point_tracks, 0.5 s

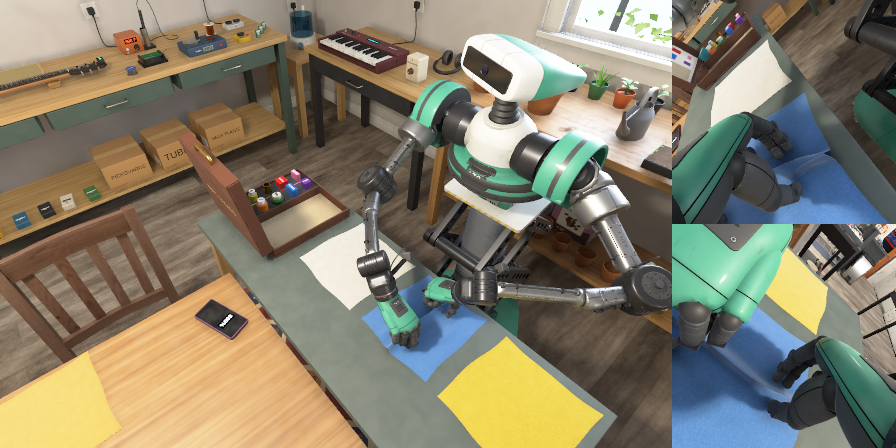R 170 284 1036, 3 73 68, 62 52 -59, 21, tips 15 27 125, 24 62 126, 6 62 125, -10 40 66, -21 39 60. L 281 223 1097, 3 73 68, 62 52 -59, 37, tips 15 -19 125, 24 -72 126, 6 -70 125, -10 -40 66, -21 -39 59. Base. Camera 1717, -4 -73 -68
0: (406.2, 306.7, 0.955)
1: (396.2, 329.4, 1.048)
2: (407.7, 340.2, 1.024)
3: (0.015, 0.027, 0.125)
4: (0.024, 0.062, 0.126)
5: (0.006, 0.062, 0.125)
6: (-0.010, 0.040, 0.066)
7: (-0.021, 0.039, 0.060)
10: (446.3, 277.2, 1.015)
11: (447.8, 312.6, 1.080)
12: (431.4, 299.1, 1.113)
13: (0.015, -0.019, 0.125)
14: (0.024, -0.072, 0.126)
15: (0.006, -0.070, 0.125)
16: (-0.010, -0.040, 0.066)
17: (-0.021, -0.039, 0.059)
base: (0.000, 0.000, 0.000)

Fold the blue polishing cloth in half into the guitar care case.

0: (405.9, 308.3, 0.957)
1: (397.1, 331.8, 1.048)
2: (406.3, 340.5, 1.029)
4: (0.024, 0.057, 0.125)
5: (0.006, 0.053, 0.126)
6: (-0.010, 0.040, 0.065)
7: (-0.020, 0.039, 0.059)
10: (446.0, 278.3, 1.017)
11: (446.3, 312.5, 1.084)
12: (432.3, 300.8, 1.113)
13: (0.015, -0.020, 0.125)
14: (0.023, -0.069, 0.125)
15: (0.006, -0.060, 0.125)
16: (-0.010, -0.040, 0.065)
17: (-0.022, -0.039, 0.059)
